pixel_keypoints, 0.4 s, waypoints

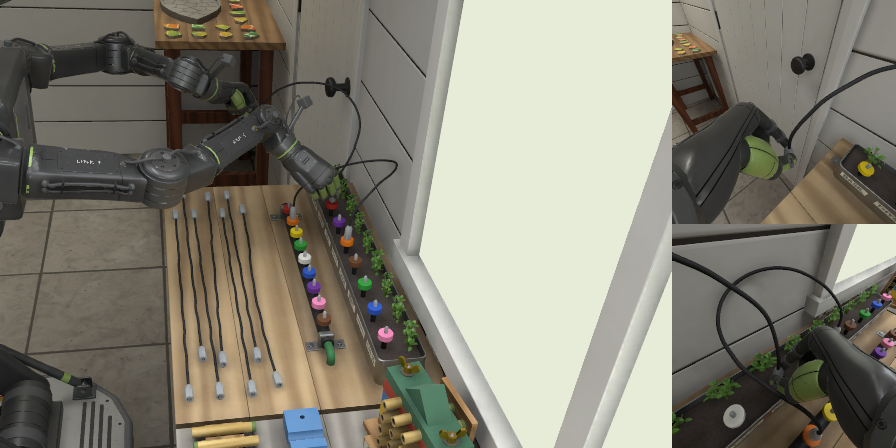R -9 -70 1674, 30 55 78, 71 42 -57, 0, tips 19 36 124, 16 58 126, 7 45 63, -10 43 56, -22 41 51. L -189 -251 1822, 57 73 38, -21 57 -79, 2, tips 15 -34 125, 16 -59 126, 7 -45 63, -10 -42 56, -22 -42 51. Base. Camera 936, 9 -85 -53

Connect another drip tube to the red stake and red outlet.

R476411506491459505495462507t500536481i508464479m500500500r500500500l501499500 L391284500421346502423341499t502491497i502509497m500500500r500500500l501501500 B501500500
